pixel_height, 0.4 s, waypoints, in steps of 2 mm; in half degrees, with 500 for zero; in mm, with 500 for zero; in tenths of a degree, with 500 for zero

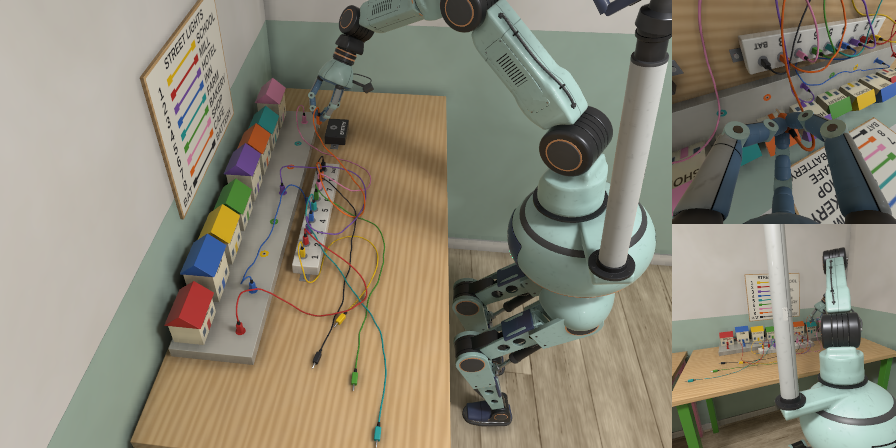R -57 843 1304, -40 83 -39, -56 -56 -61, 2, tips 0 -4 143, 11 4 145, -10 3 145. Base. Camera 1790, -1 69 72, 100 2 0

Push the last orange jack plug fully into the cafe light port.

R321113473500500500513t500505497i467492475m533494476 B500500500
